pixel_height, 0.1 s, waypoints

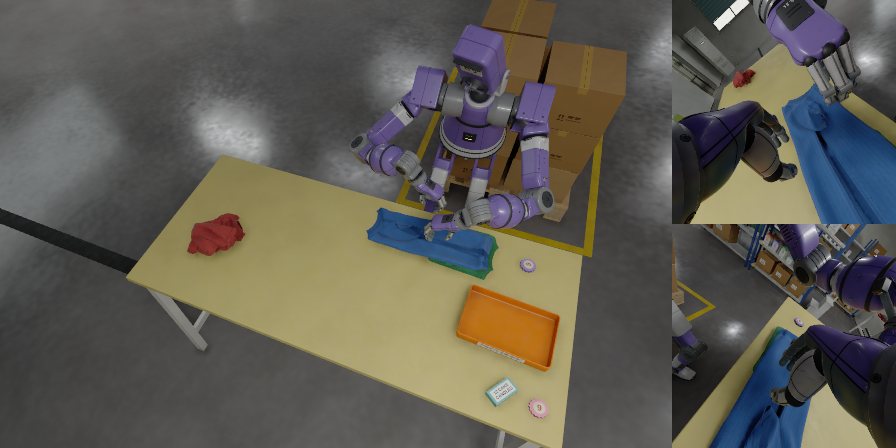R 290 1284 1034, 0 100 0, 93 0 -37, 37, tips 15 21 124, 21 72 125, 4 73 125, -13 73 122. L 303 1285 889, 0 100 0, 93 0 -37, 36, tips 15 -21 124, 21 -72 125, 4 -72 125, -12 -73 122. Base. Camera 1432, -4 80 60, 100 5 0

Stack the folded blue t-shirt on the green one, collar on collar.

R413198151501500500499t500499500i500500500 L426230151500500500501t500500500i500500501m500500500r500500500 B500500500
